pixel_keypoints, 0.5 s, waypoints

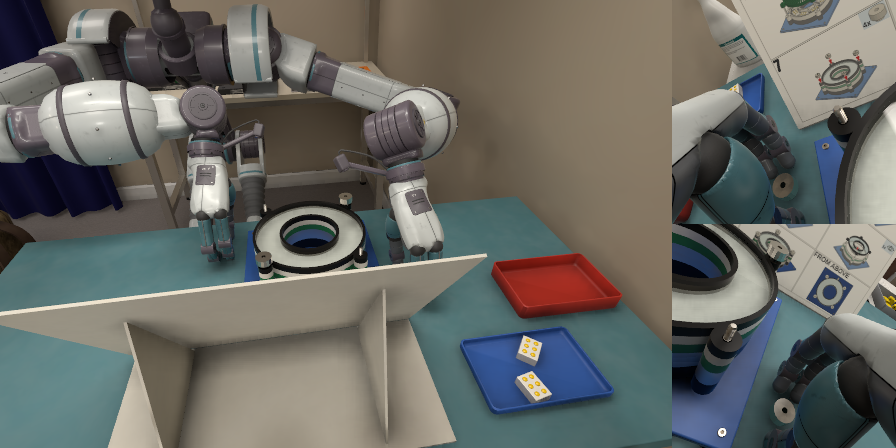R -219 37 756, 2 81 59, 4 59 -81, 40, tips 22 28 153, 34 89 154, 9 89 154. L 127 92 670, 2 81 59, -38 -54 75, 43, tips 21 -26 153, 34 -89 154, 9 -89 154. Base. Camera 482, -2 -81 -59

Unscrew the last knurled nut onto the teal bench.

R373410438389481448385511438t500499500m500500500 L571447474558523475573552478t500501500i500500500m500499500 B500500500
